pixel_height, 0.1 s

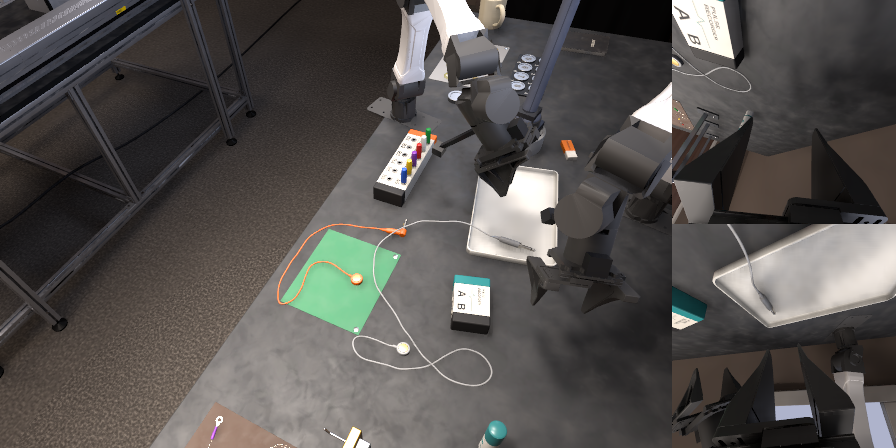R 268 666 640, 55 75 -37, 48 7 87, 34. L 299 673 388, -17 84 -51, 98 9 -18, 75. Camera 792, -6 76 65, 100 8 0

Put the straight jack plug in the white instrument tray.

R501184123502500501500 L558301118500500500500
